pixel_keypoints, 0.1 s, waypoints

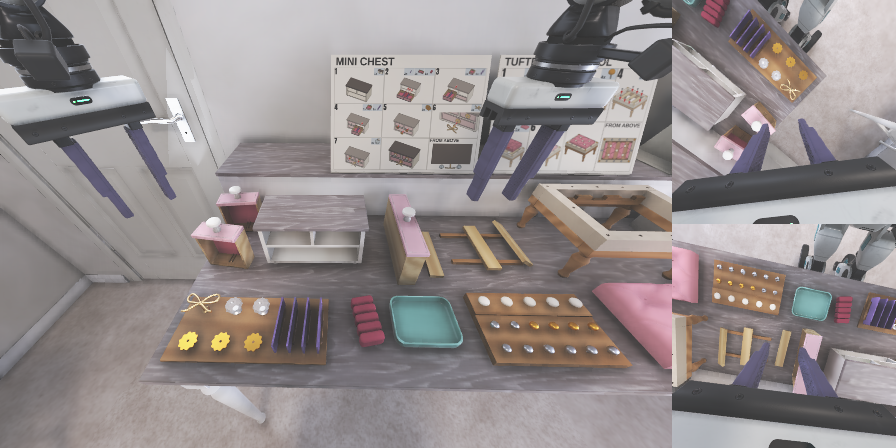R 273 -56 389, 0 74 67, -100 2 -2, 54. L -316 -41 374, 0 75 67, -63 52 -58, 54. Base. Head 0 42. Camera 489, 0 -74 -67

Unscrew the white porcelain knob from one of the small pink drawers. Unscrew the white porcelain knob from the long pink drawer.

R668348576657455536614444585 L283358575302475573350451549 B501500500 E499499
